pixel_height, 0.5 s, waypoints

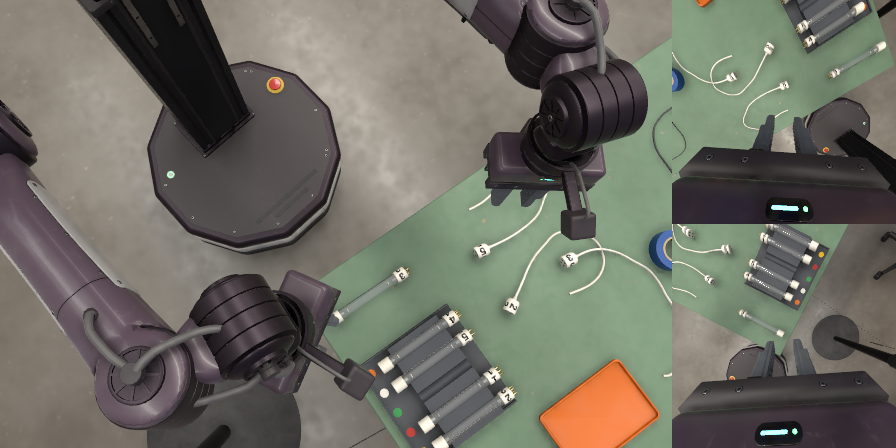R -15 613 -25, 28 96 -7, -40 5 -91, 26. L 221 622 143, 0 99 -15, -100 1 3, 26. Camera 785, 0 99 17, 100 0 0

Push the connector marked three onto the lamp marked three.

R373301193511442483500 L583213187488566494500
